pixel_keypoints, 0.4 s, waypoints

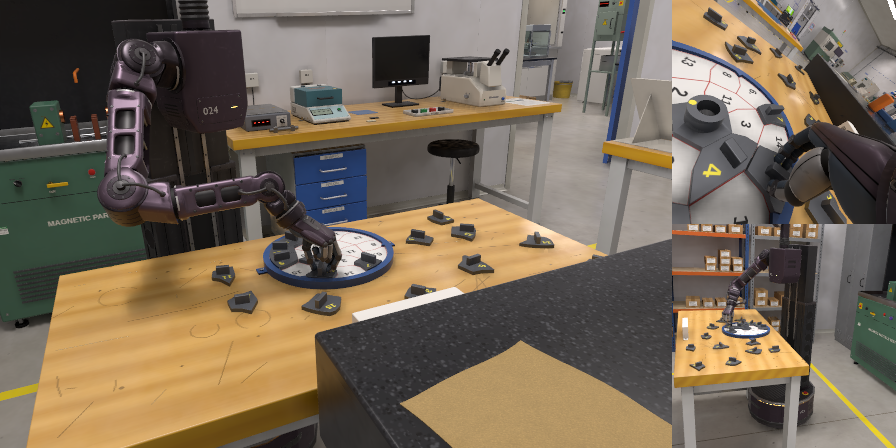R -29 87 1050, 5 93 37, 99 1 -15, 19, tips 13 23 105, 20 54 106, 6 54 105, -8 34 53, -18 33 48. Base. Camera 497, -3 -93 -36

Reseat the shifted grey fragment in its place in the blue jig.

R482470492477550492492551493t500501500i500500500m500500500r500500502l500500501 B500500500
